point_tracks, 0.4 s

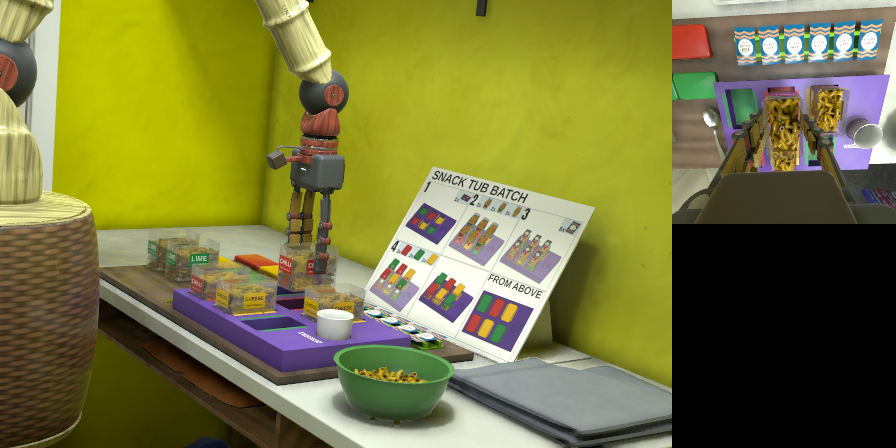R -45 55 1897, -9 98 19, 56 21 -80, 52. Base. Camera 1314, 9 -98 -18
0: (314.4, 185.7, 1.874)
1: (296.8, 250.5, 1.926)
2: (319.9, 260.4, 1.869)
base: (0.000, 0.000, 0.000)

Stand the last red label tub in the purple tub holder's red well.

0: (312.1, 200.6, 1.884)
1: (296.4, 265.5, 1.931)
2: (315.8, 274.2, 1.883)
